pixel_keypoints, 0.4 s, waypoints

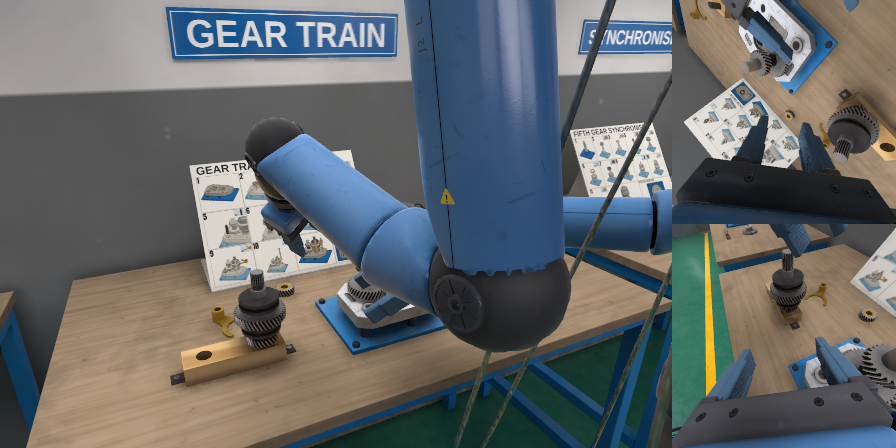R 55 120 730, -81 57 17, -12 -45 89, 85. L -49 21 730, 11 51 85, -58 73 -36, 43. Base. Camera 493, -1 -94 -35

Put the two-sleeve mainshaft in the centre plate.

R538546519478623505473571506 L428459483453545475450496491
